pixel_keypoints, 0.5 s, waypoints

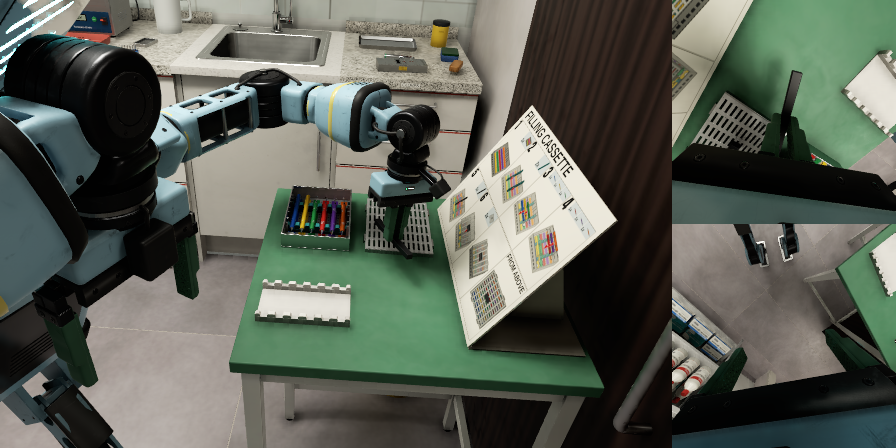R -173 87 455, -5 83 56, 48 -47 74, 110. L 109 17 970, -11 86 50, -91 11 -39, 11. Base. Camera 629, 5 -83 -56

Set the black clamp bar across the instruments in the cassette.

R278475499 L519392589510480568514477571 B500500500
